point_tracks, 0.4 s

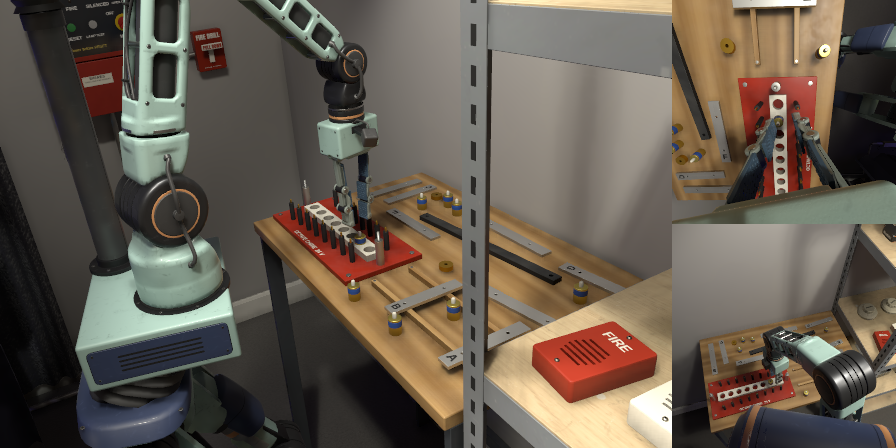R 38 -25 1122, 10 89 44, -75 36 -55, 31. Base. Camera 577, -10 -89 -44
0: (349.2, 150.4, 1.069)
1: (364.8, 205.5, 1.136)
2: (345.3, 214.8, 1.108)
base: (0.000, 0.000, 0.000)

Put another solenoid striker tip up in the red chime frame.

0: (343.0, 163.7, 0.976)
1: (361.5, 222.4, 1.045)
2: (337.1, 234.3, 1.012)
